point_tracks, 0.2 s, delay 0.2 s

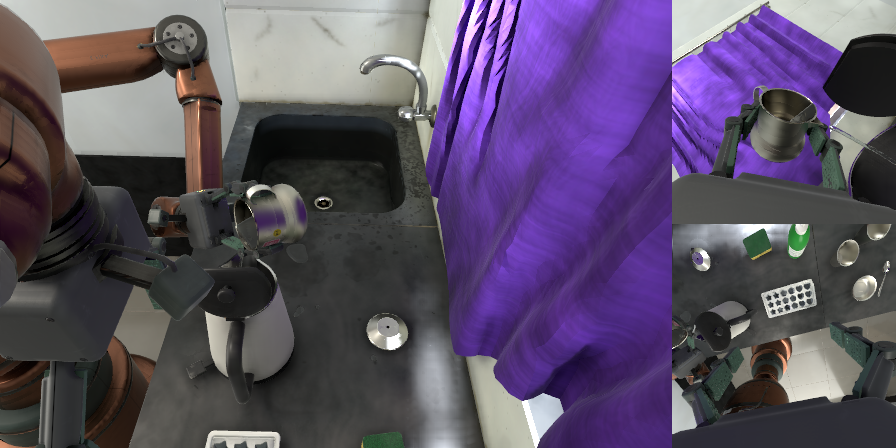R -166 134 368, -2 70 72, -1 72 -70, 138. L -108 -6 639, 75 3 -66, 16 96 22, 75. Camera 766, 2 -70 -71
0: (88.1, 298.3, 0.282)
1: (168.5, 300.8, 0.423)
2: (106.7, 482.8, 0.313)
10: (216.8, 217.7, 0.718)
11: (268.7, 249.2, 0.650)
12: (256.1, 188.2, 0.629)

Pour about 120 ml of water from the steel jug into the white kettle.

0: (87.8, 297.9, 0.282)
1: (168.3, 300.6, 0.423)
2: (106.5, 482.4, 0.313)
10: (216.7, 217.6, 0.718)
11: (267.6, 245.8, 0.647)
12: (255.2, 190.8, 0.628)
